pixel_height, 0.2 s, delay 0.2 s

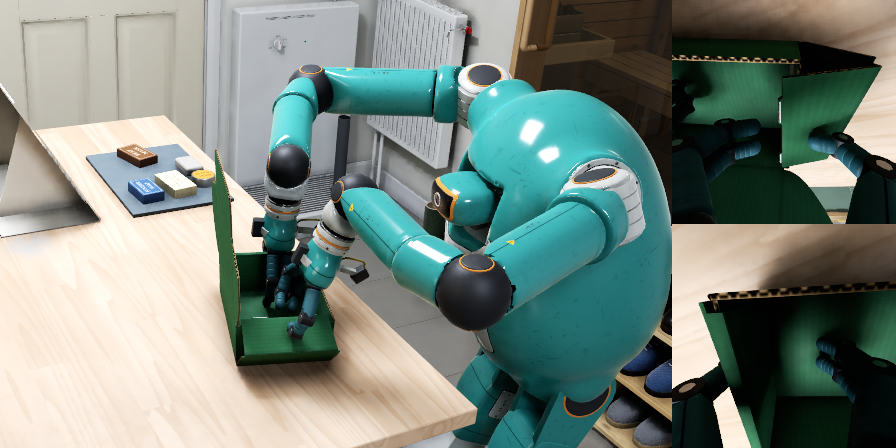R -50 878 1506, -9 100 3, 21 4 -98, 70, tips 0 -44 144, 12 43 145, -12 43 145. L -15 828 1315, -38 92 -4, 18 4 -98, 46, tips 0 32 129, 12 -30 131, -12 -31 131. Base. Camera 900, 3 44 89, 100 -7 0

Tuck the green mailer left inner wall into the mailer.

R269291008504500501510t500500501i500519500m500500500 L286320071502500499505t500505507i500500500m500500500
